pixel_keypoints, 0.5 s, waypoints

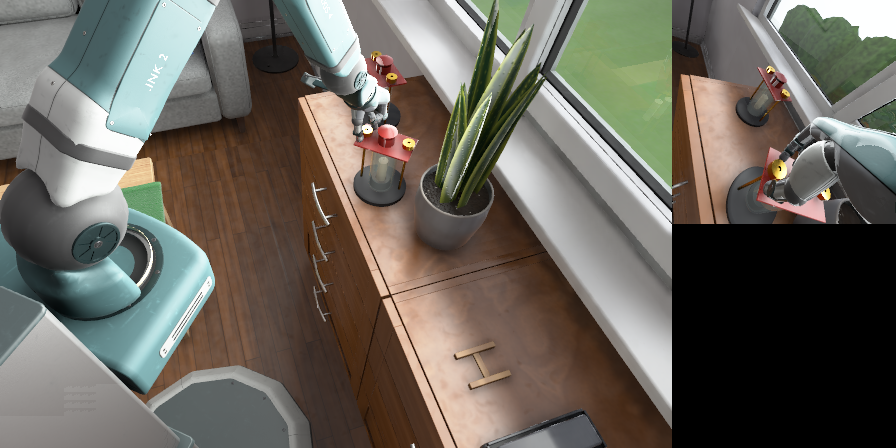R 67 -198 958, -4 60 80, 65 -59 48, 20, tips 15 22 125, 15 71 125, 7 43 74. Base. Camera 810, 3 -59 -80

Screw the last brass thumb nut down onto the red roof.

R536286501525365502535354498t500507500i500495500m500500499 B499500500
